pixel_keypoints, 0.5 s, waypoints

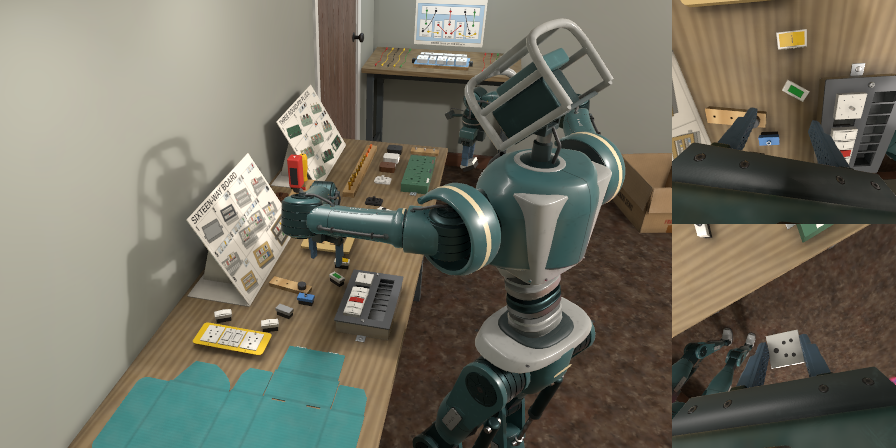R 433 -214 1905, -1 84 54, 47 -47 74, 44. L -27 95 1631, 3 85 53, 86 25 -45, 73. Base. Camera 1047, -2 -85 -53

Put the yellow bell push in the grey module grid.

R634351500627407503631397497 L505482554520536559491531545
